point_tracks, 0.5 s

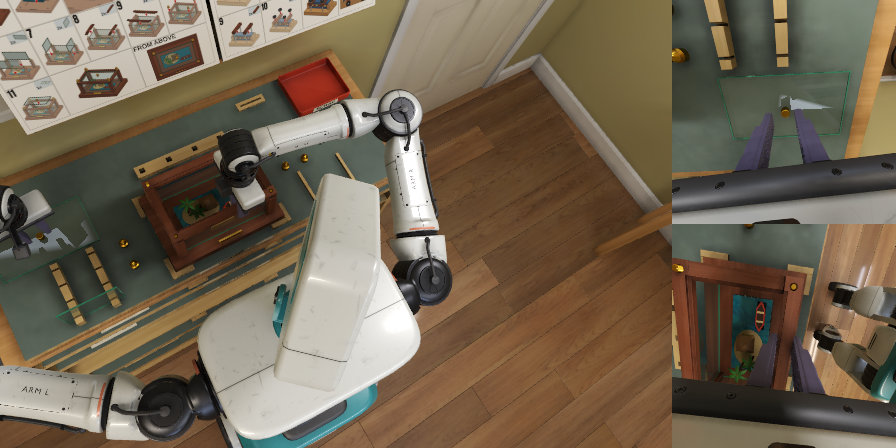R -215 -39 1146, -17 35 92, 52 82 -22, 21. L -659 19 1129, -25 22 94, -78 52 -33, 32. Base. Camera 1237, 17 -35 -92
0: (238.3, 182.7, 1.036)
1: (234.2, 198.0, 1.151)
2: (243.1, 213.1, 1.142)
10: (16.6, 219.4, 1.016)
11: (23.2, 238.2, 1.121)
12: (46.3, 225.7, 1.138)
base: (0.000, 0.000, 0.000)

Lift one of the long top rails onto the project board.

0: (255.4, 169.0, 1.023)
1: (251.9, 189.7, 1.136)
2: (256.3, 197.1, 1.132)
10: (37.8, 240.1, 0.961)
11: (54.8, 266.4, 1.065)
12: (59.4, 245.0, 1.080)
